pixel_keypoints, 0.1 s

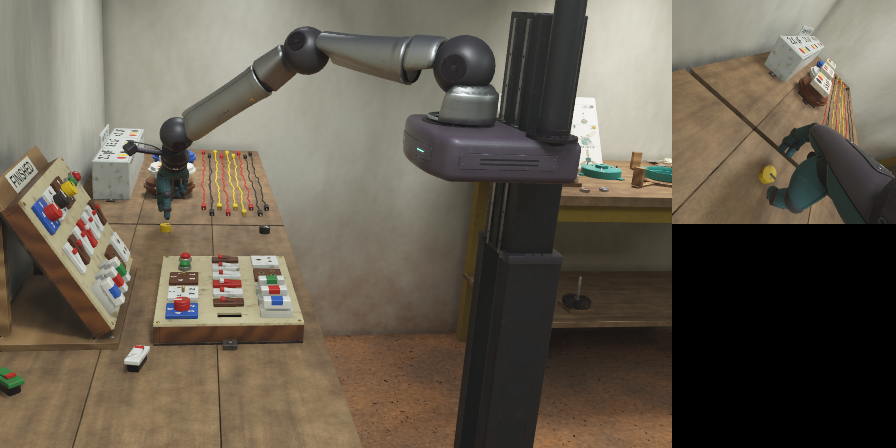R -416 -34 1807, -6 96 28, -30 -28 91, 51, tips 15 14 124, 24 80 125, 6 80 125, -10 40 66, -21 39 59. Base. Camera 559, 6 -96 -28

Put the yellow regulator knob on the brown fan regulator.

R330407500331484502329474498t500499500i500500500m500501500r500500500l500500500 B500500500
